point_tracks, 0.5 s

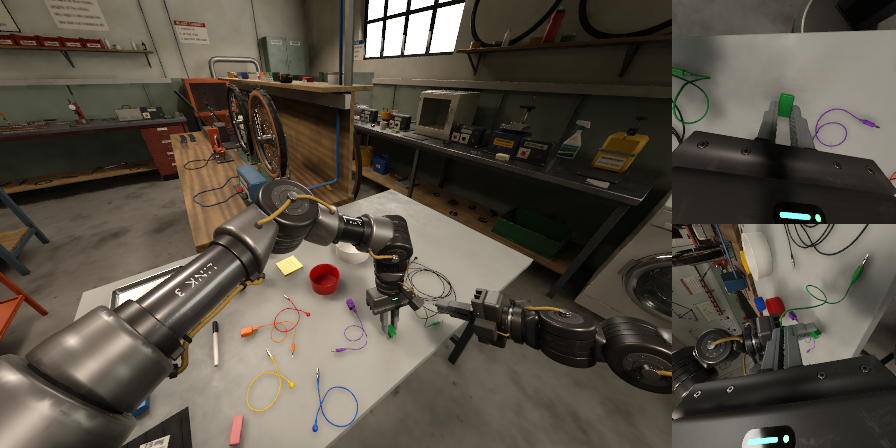R 260 200 544, -68 2 73, 32 91 28, 4. L 145 277 607, 8 94 34, -95 18 -26, 17. Base. Camera 601, 0 -83 -56
0: (502.8, 320.0, 0.457)
1: (441.1, 301.4, 0.541)
2: (443.0, 309.3, 0.548)
10: (388.4, 287.9, 0.566)
11: (382.3, 327.1, 0.602)
12: (394.4, 323.1, 0.612)
base: (0.000, 0.000, 0.000)

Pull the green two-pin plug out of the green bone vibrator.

0: (502.3, 319.8, 0.458)
1: (440.9, 301.9, 0.542)
2: (442.5, 308.5, 0.548)
10: (387.6, 290.9, 0.575)
11: (378.8, 330.4, 0.608)
12: (396.4, 324.5, 0.622)
